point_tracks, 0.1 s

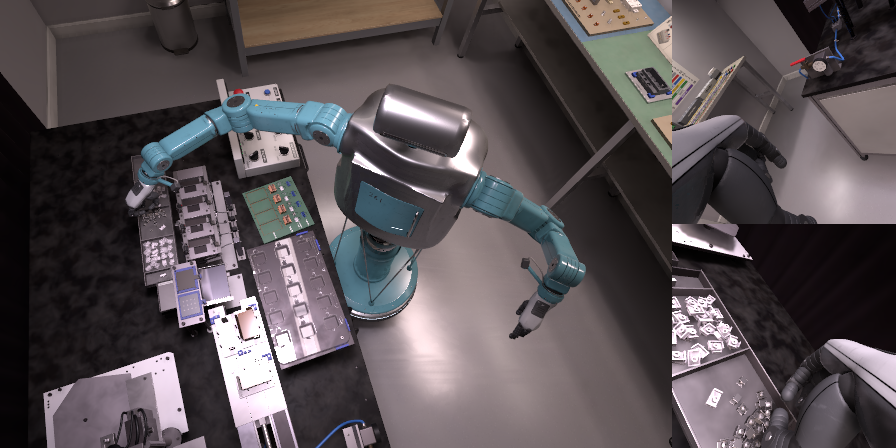R -607 -42 1432, -6 44 89, -80 52 -31, 3, tips 18 33 106, 18 60 108, 7 43 74. L 506 280 1248, -6 45 89, 44 -79 43, 39, tips 15 -10 124, 15 -84 125, 6 -44 74. Base. Camera 1634, 6 -44 -89
0: (133.6, 191.1, 1.324)
1: (150.0, 208.2, 1.435)
2: (143.3, 211.9, 1.428)
3: (0.018, 0.033, 0.106)
4: (0.018, 0.060, 0.108)
5: (0.007, 0.043, 0.074)
10: (534.9, 311.2, 1.141)
11: (517.8, 313.5, 1.261)
12: (512.1, 332.1, 1.236)
13: (0.015, -0.010, 0.124)
14: (0.015, -0.084, 0.125)
15: (0.006, -0.044, 0.074)
base: (0.000, 0.000, 0.000)

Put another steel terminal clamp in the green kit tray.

0: (134.4, 192.2, 1.325)
1: (150.7, 209.2, 1.436)
2: (143.9, 212.9, 1.429)
10: (534.8, 311.3, 1.141)
11: (517.8, 313.5, 1.261)
12: (512.1, 332.1, 1.236)
13: (0.014, -0.009, 0.124)
14: (0.015, -0.083, 0.125)
